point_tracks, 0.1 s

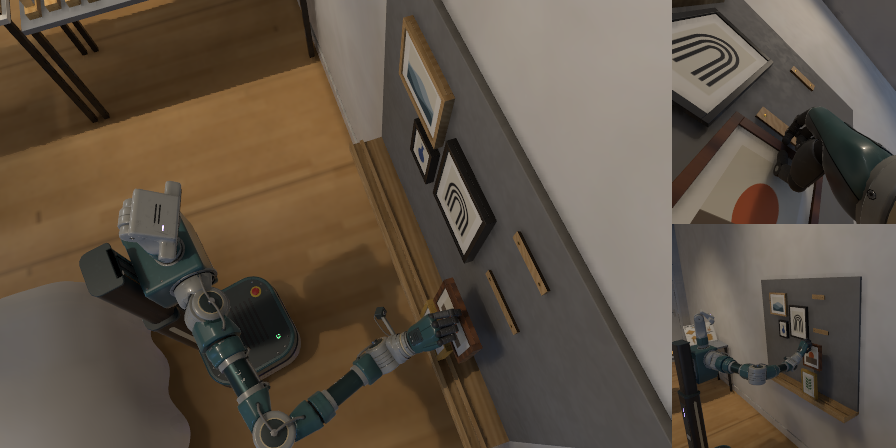R 299 216 1181, 95 -27 12, -2 -45 -89, 3, tips 17 33 107, 19 58 108, 7 45 62, -10 43 56, -22 42 51. Base. Camera 2326, -7 -38 -92
0: (413.5, 329.0, 1.166)
1: (459.7, 315.3, 1.191)
2: (461.7, 312.5, 1.170)
3: (0.017, 0.033, 0.107)
4: (0.019, 0.058, 0.108)
5: (0.007, 0.045, 0.062)
6: (-0.010, 0.043, 0.056)
7: (-0.022, 0.042, 0.051)
base: (0.000, 0.000, 0.000)

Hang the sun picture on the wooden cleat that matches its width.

0: (422.8, 329.9, 1.145)
1: (469.8, 315.8, 1.168)
2: (471.8, 313.4, 1.150)
3: (0.018, 0.043, 0.101)
4: (0.020, 0.048, 0.104)
5: (0.007, 0.044, 0.063)
6: (-0.010, 0.043, 0.055)
7: (-0.021, 0.042, 0.051)
